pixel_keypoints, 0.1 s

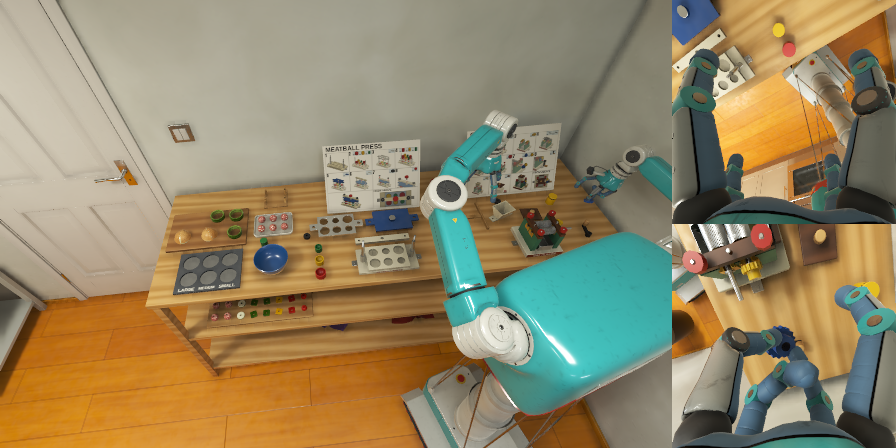R 966 -102 1365, -20 59 78, 82 -33 46, 12, tips 0 -12 122, 61 0 123, 0 14 125, 17 0 79. L 448 -126 1130, 4 65 76, 94 -29 20, 126, tips 0 73 123, 73 0 123, 0 -73 123, -73 0 123. Base. Camera 1211, -4 -65 -76

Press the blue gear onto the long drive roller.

R783440502749467502753466498t500509495i500500500m500485492r500500500 L651394501660430501621448501 B500500500
